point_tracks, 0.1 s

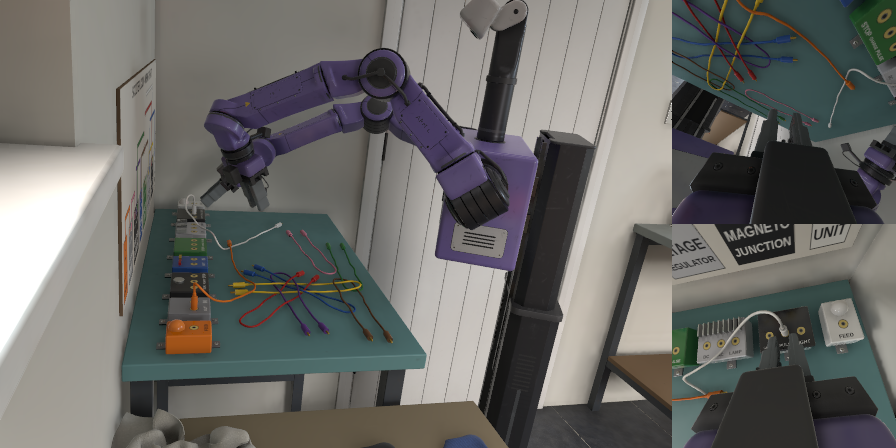R -360 -67 1549, -75 66 3, -24 -32 91, 16. L -176 -50 1266, 23 78 58, -70 -28 66, 20. Base. Camera 1349, 11 -95 -31
0: (238.1, 170.4, 1.545)
1: (206.0, 200.7, 1.533)
2: (205.7, 197.0, 1.566)
10: (240.0, 156.2, 1.196)
11: (252.2, 198.7, 1.279)
12: (263.0, 203.2, 1.253)
base: (0.000, 0.000, 0.000)

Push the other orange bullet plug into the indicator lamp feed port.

0: (255.5, 153.5, 1.547)
1: (228.5, 187.9, 1.536)
2: (226.6, 184.5, 1.569)
10: (233.8, 170.2, 1.219)
11: (239.4, 206.2, 1.314)
12: (254.2, 209.6, 1.301)
